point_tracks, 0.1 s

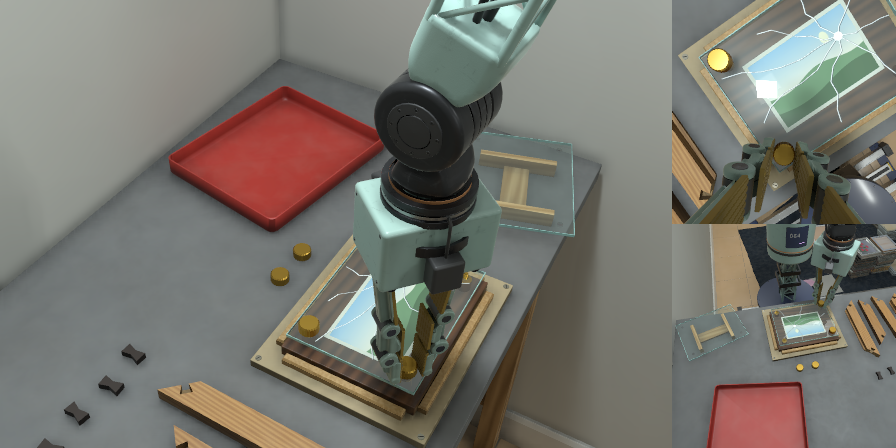R 81 150 918, -2 74 68, 95 -20 25, 24. Camera 808, 2 -74 -68
0: (415.9, 282.4, 0.837)
1: (388.6, 360.2, 0.912)
2: (424.8, 350.6, 0.923)

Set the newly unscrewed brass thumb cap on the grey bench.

0: (416.0, 280.7, 0.835)
1: (399.2, 357.0, 0.913)
2: (414.6, 350.9, 0.919)
